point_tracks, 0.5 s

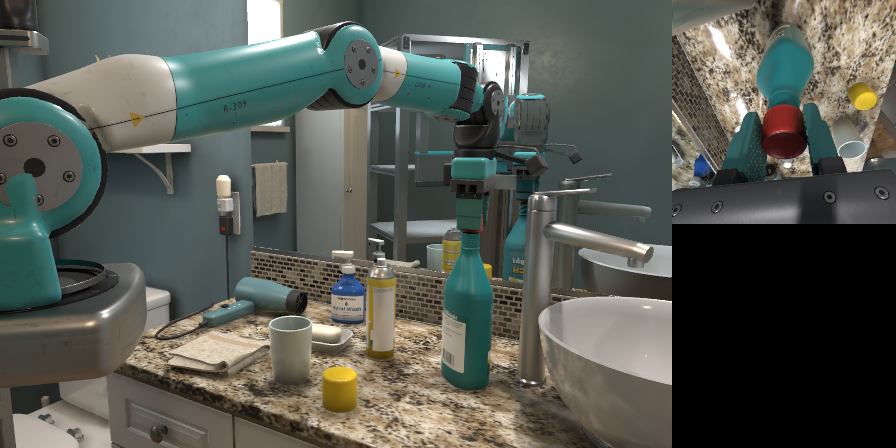R 227 -7 851, 0 99 16, -47 14 -87, 34. Camera 415, 0 -99 -16
0: (474.5, 146.2, 0.832)
1: (475.0, 216.9, 0.875)
2: (467.3, 221.4, 0.828)

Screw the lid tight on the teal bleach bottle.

0: (473.8, 155.8, 0.835)
1: (472.1, 227.3, 0.863)
2: (469.2, 229.2, 0.845)
